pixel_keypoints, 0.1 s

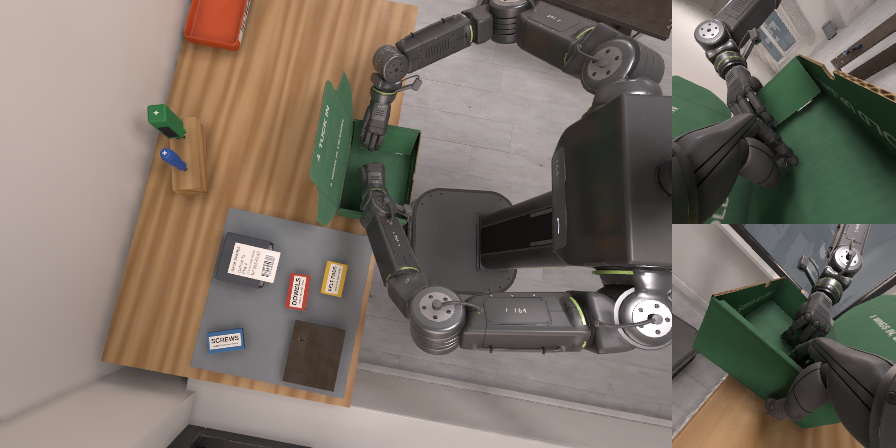R 112 -243 1060, -4 20 98, -20 96 -20, 51, tips 13 15 104, 17 78 105, 3 79 106, -10 75 102, -23 69 92. L 105 -128 1059, -2 -5 100, 0 100 5, 0, tips 11 -40 98, 20 -36 103, 3 -39 103, -11 -42 102, -23 -44 92. Base. Camera 1865, 2 -13 -99

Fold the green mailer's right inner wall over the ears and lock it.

R546335505542349503537380506t500502500i500500500m500500500r500499500l500499500 L543427513537437511537426511t496504501i504493503m500498502r500499500l500499500 B500500500
